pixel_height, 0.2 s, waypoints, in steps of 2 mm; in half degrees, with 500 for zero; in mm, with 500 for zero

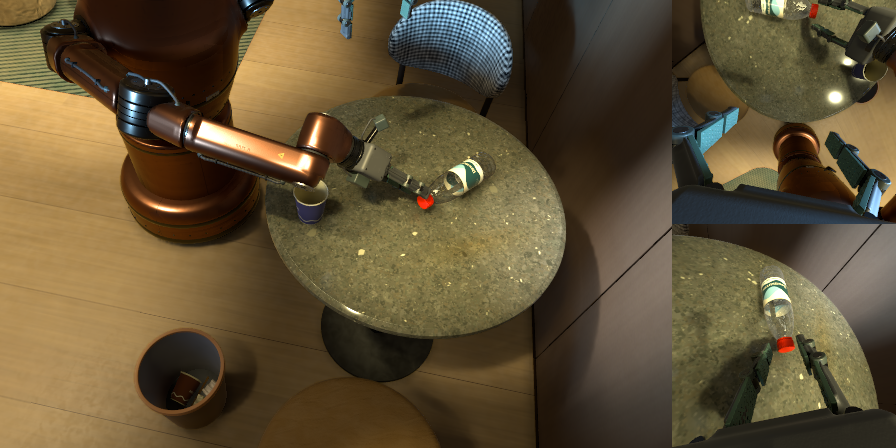R 214 847 703, 77 63 7, 51 -56 -65, 45. L 117 614 942, 0 100 0, -85 0 -53, 138. Camera 1665, 4 81 58, 100 -5 0

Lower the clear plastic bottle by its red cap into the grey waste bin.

R419195399500500500500 L375025526
